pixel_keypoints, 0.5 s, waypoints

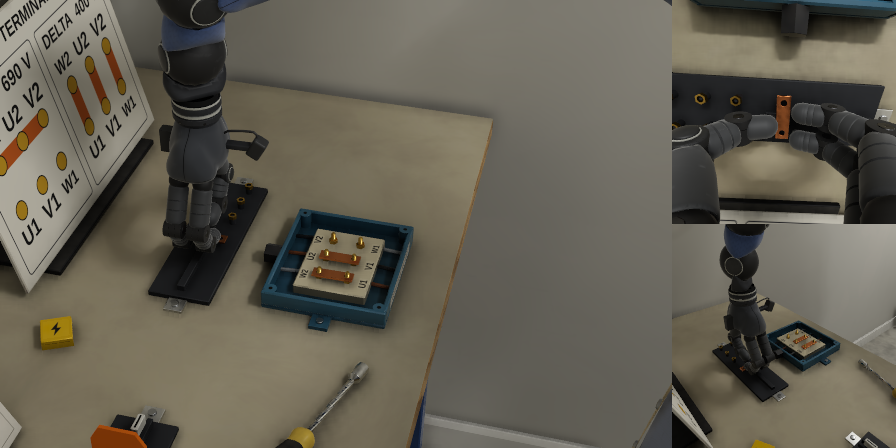R -169 10 1456, -1 80 61, -25 58 -77, 12, tips 0 -18 158, 15 16 160, -15 17 160. Base. Camera 1718, 2 -80 -60

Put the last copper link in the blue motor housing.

R366405504375507505366531503t500499501i500500500m500500500 B500500500
